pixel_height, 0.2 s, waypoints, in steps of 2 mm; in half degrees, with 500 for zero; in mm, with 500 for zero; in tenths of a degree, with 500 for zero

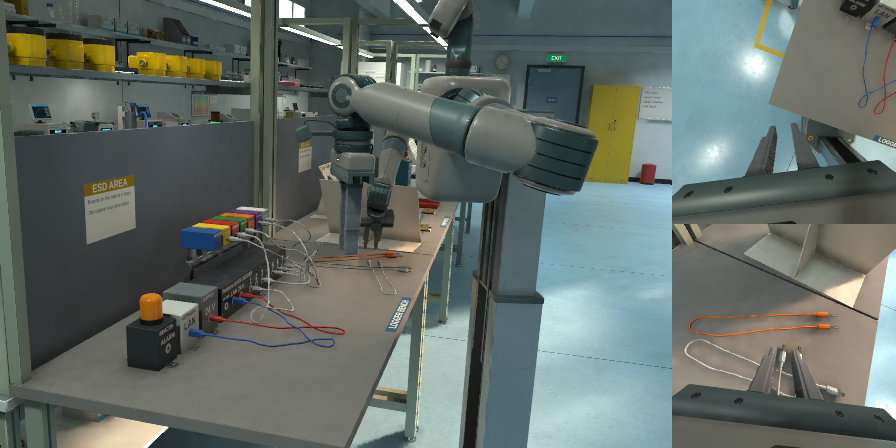R 145 523 2144, -4 82 57, 100 0 7, 28. L 31 256 1037, 0 100 0, -22 0 97, 27. Base. Camera 1405, 1 21 98, 100 -4 0

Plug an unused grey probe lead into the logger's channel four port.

R368259409499503500500 L347244575500500501500 B500500500
